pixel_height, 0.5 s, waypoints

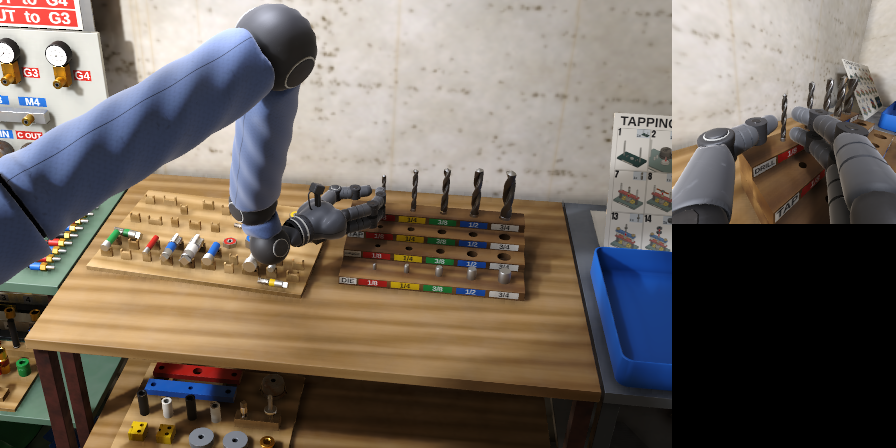R 78 849 1477, 74 -3 67, 67 2 -74, 16, tips 0 -20 177, 15 19 178, -15 19 178. Base. Camera 967, 0 53 85, 100 -1 0

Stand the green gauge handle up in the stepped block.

R344187143495494505505t500497500i500502500m500502500 B500500500
